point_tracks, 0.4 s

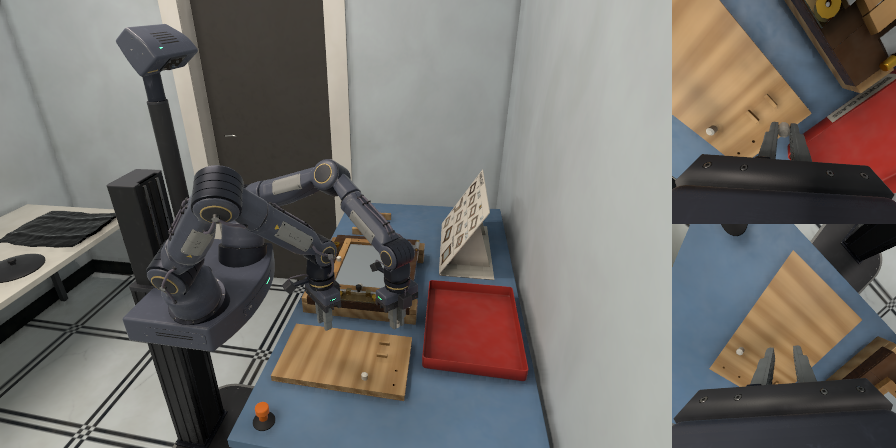R -30 261 1170, 6 89 45, -51 -36 78, 26. L 171 275 1226, 6 89 45, 86 -28 44, 16. Base. Camera 907, -5 -89 -45
0: (320.6, 283.5, 1.116)
1: (328.0, 325.3, 1.152)
2: (319.6, 316.1, 1.188)
10: (396.1, 285.8, 1.172)
11: (401.0, 318.9, 1.234)
12: (390.9, 323.7, 1.218)
base: (0.000, 0.000, 0.000)

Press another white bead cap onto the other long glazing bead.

0: (320.7, 283.3, 1.116)
1: (328.1, 325.2, 1.152)
2: (319.7, 316.0, 1.188)
10: (397.2, 262.4, 1.261)
11: (400.4, 294.8, 1.321)
12: (393.3, 297.9, 1.309)
